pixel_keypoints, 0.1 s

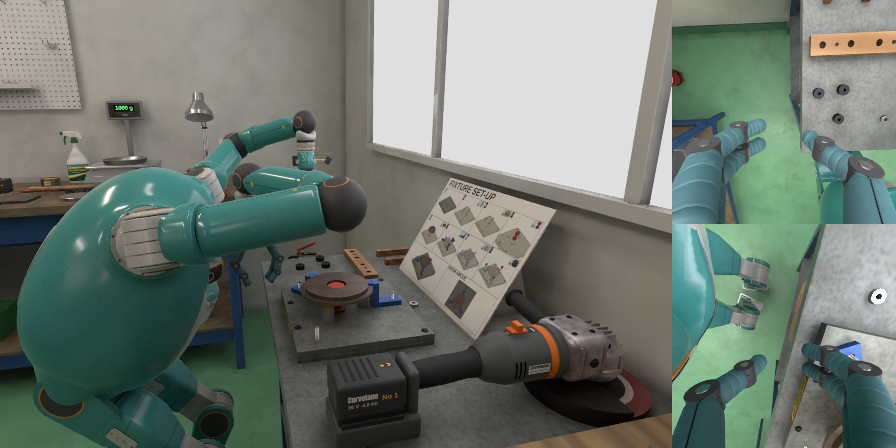R -183 126 994, 4 97 25, 88 -16 45, 37, tips 0 -28 145, 12 27 146, -12 27 146. L -93 -86 1352, 1 97 25, 14 25 -96, 39, tips 0 29 146, 12 -27 147, -12 -28 147. Base. Camera 455, -1 -97 -26

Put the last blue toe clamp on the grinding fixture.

R418505501413581502433574499t500501500i500500500m500499500 L469403500471461500470456500t500500500i500499500m500500500 B494532448
